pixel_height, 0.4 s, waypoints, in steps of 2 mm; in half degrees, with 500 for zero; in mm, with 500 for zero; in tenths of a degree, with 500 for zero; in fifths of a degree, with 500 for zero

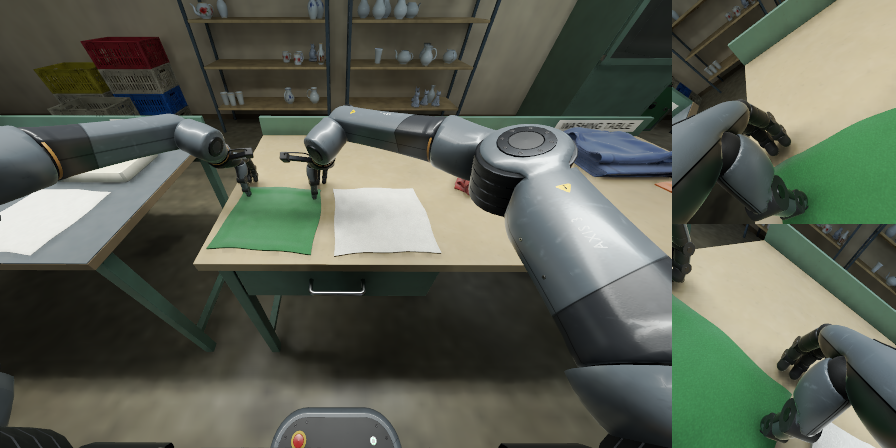R -67 411 571, -9 100 -1, -8 0 100, 54, tips 17 11 124, 27 82 125, 6 82 125, -16 83 121. L -269 410 583, 8 100 1, 8 1 -100, 54, tips 17 -11 123, 27 -82 125, 6 -82 124, -16 -82 121. Base. Head 0 45. Camera 1238, 0 71 71, 100 0 0

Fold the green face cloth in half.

R312189407499500499500t500500500i500500500m500500500r500500500 L251187408500500500501t500501500i500499499m500500501r500500501 B500500500
